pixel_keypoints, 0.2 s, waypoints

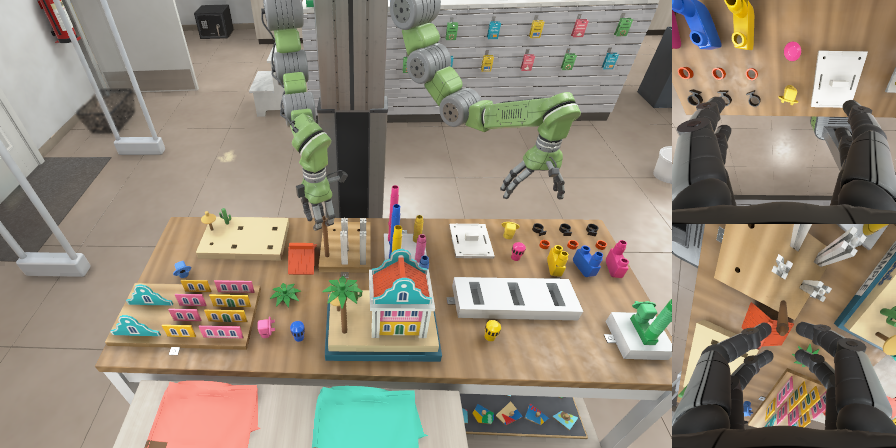R -49 -13 1199, 4 73 68, 44 59 -67, 27, tips 19 -21 146, 18 21 147, -18 21 147, -18 -22 147. L 564 -95 1225, 4 73 68, -100 -1 8, 126, tips 18 74 147, 18 -74 147, -18 -74 147, -18 74 147. Base. Camera 986, -4 -73 -68

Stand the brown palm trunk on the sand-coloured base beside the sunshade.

R480456520479496521487513517t500500500i500500500m500500500r500500500 L705397500 B500500500
